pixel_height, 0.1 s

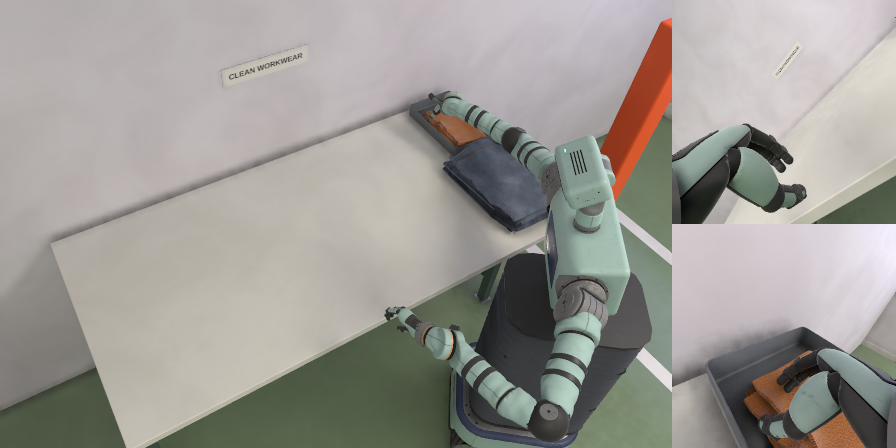R 432 1505 1932, -48 85 23, 54 8 84, 38, tips 12 14 104, 18 65 106, 4 65 105. L 204 1422 899, -36 86 35, 61 50 -61, 26, tips 13 -20 104, 18 -59 106, 4 -59 105. Base. Camera 1554, 2 75 66, 100 -3 0

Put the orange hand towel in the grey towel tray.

R432113050501500499499t500500500i500499500m500500500 L395321133500500500499t500500500i500500500m500500500 B500500500
